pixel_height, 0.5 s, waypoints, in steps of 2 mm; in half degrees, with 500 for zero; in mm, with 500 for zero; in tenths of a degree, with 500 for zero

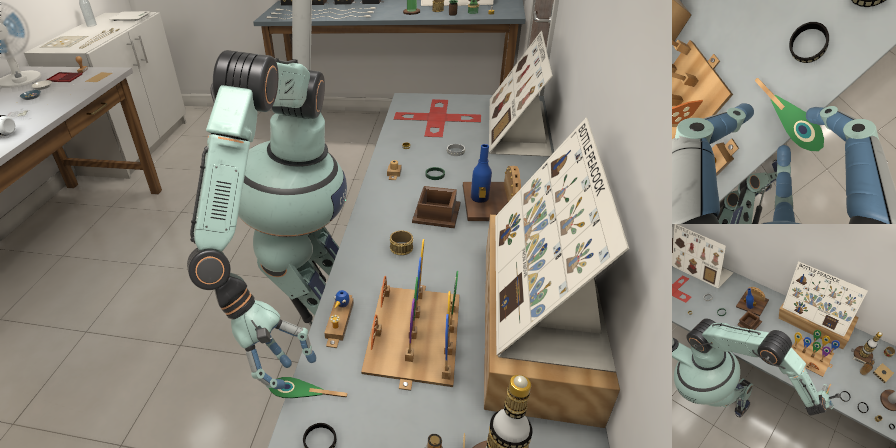R -151 815 655, 50 83 -26, -86 50 -7, 63, tips 0 -47 147, 32 19 147, -29 17 147. Base. Camera 1650, -4 59 81, 100 8 0

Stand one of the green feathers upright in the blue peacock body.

R273369409494513460468t500520499i486492499m511494500
